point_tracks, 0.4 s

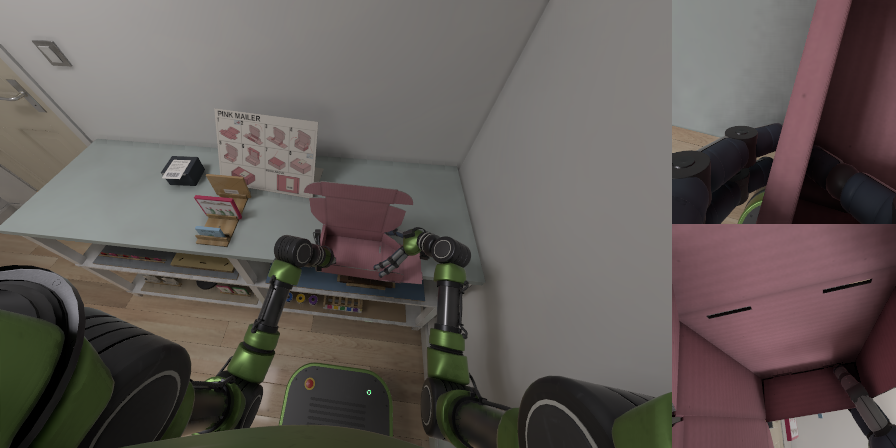R 157 85 832, -73 27 63, -26 74 -62, 126, tips 0 -73 145, 12 93 136, -12 78 143. L -63 130 846, -11 27 96, 99 4 11, 9, tips 0 18 143, 12 -6 147, -12 -10 147. Base. Head 7 54. Camera 1586, 0 -58 -81
0: (414.7, 240.1, 0.757)
1: (384.4, 231.7, 0.878)
2: (378.3, 266.6, 0.787)
3: (0.000, -0.073, 0.145)
4: (0.012, 0.093, 0.136)
5: (-0.012, 0.078, 0.143)
10: (318.4, 256.0, 0.731)
11: (320.9, 260.9, 0.848)
12: (312.5, 260.7, 0.845)
13: (0.000, 0.018, 0.143)
14: (0.012, -0.006, 0.147)
15: (-0.012, -0.010, 0.147)
base: (0.000, 0.000, 0.000)
head: (0.121, 0.948)

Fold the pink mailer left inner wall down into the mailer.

0: (413.2, 240.7, 0.760)
1: (382.7, 232.8, 0.880)
2: (377.3, 267.6, 0.788)
3: (0.000, -0.056, 0.150)
4: (0.012, 0.080, 0.144)
5: (-0.012, 0.079, 0.143)
10: (313.5, 252.9, 0.727)
11: (322.5, 259.5, 0.841)
12: (313.2, 258.9, 0.843)
13: (0.000, 0.020, 0.143)
14: (0.012, -0.009, 0.147)
15: (-0.012, -0.011, 0.147)
head: (0.118, 0.948)
